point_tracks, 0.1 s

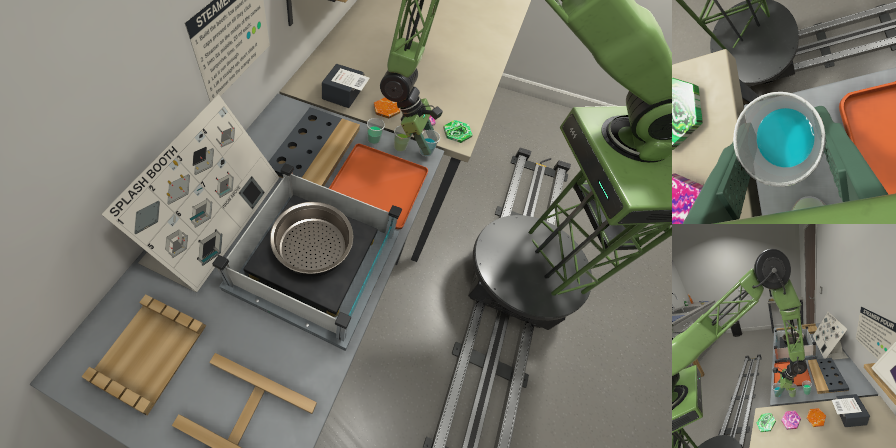R 299 -245 1217, 51 65 57, -43 76 -49, 53. Base. Camera 938, 2 -53 -84
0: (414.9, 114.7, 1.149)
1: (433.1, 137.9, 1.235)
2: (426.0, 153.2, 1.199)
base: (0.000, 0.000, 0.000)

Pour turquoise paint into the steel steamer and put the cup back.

0: (417.3, 104.5, 1.114)
1: (435.4, 130.1, 1.197)
2: (429.1, 143.5, 1.167)
